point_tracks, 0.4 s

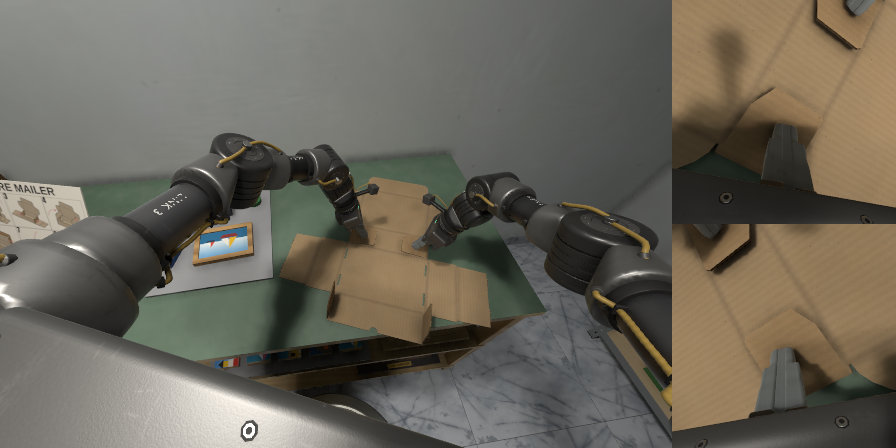R 242 62 832, -42 47 78, 53 -57 63, 0. L 84 29 857, 42 64 65, 6 69 -72, 0. Base. Head 15 52. Camera 1514, 0 -62 -79
0: (445.0, 224.9, 0.739)
1: (414.8, 245.7, 0.826)
2: (417.1, 241.6, 0.838)
10: (347.3, 205.9, 0.780)
11: (362.9, 234.7, 0.850)
12: (362.1, 230.1, 0.864)
base: (0.000, 0.000, 0.000)
head: (0.263, 0.907)

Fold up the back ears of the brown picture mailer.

0: (445.5, 222.7, 0.693)
1: (415.0, 248.9, 0.776)
2: (422.5, 240.2, 0.802)
10: (339.8, 199.5, 0.739)
11: (356.1, 232.9, 0.804)
12: (355.3, 223.3, 0.831)
